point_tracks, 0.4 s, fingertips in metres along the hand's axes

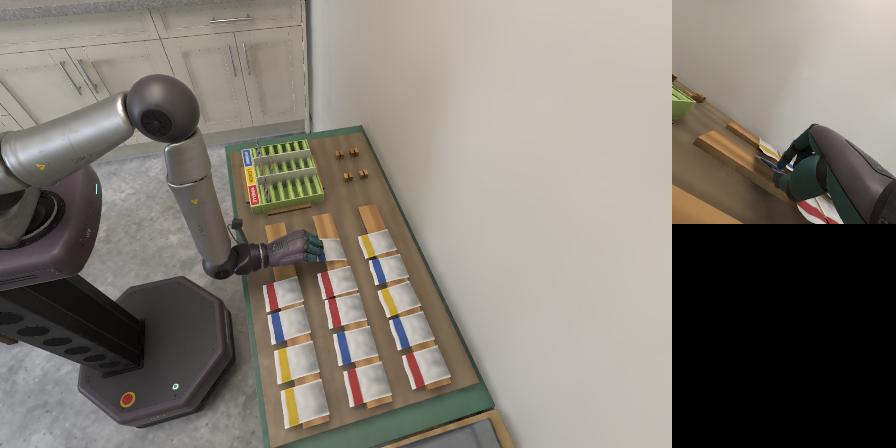R -47 64 860, 64 26 72, 71 -55 -44, 0, tips 16 36 123, 16 54 124, 6 43 72, -10 40 64, -21 39 58. Base. Camera 808, 3 -57 -82
0: (280.9, 237.6, 0.773)
1: (313.9, 250.3, 0.864)
2: (319.3, 246.3, 0.855)
3 thumb: (0.016, 0.036, 0.123)
4 index: (0.016, 0.054, 0.124)
5 middle: (0.006, 0.043, 0.072)
6 ring: (-0.010, 0.040, 0.064)
7 little: (-0.021, 0.039, 0.058)
base: (0.000, 0.000, 0.000)

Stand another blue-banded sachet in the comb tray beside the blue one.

0: (285.2, 211.8, 0.729)
1: (312.2, 232.4, 0.827)
2: (318.8, 228.3, 0.821)
3 thumb: (0.016, 0.044, 0.121)
4 index: (0.018, 0.046, 0.122)
5 middle: (0.006, 0.043, 0.069)
6 ring: (-0.010, 0.040, 0.060)
7 little: (-0.020, 0.039, 0.054)
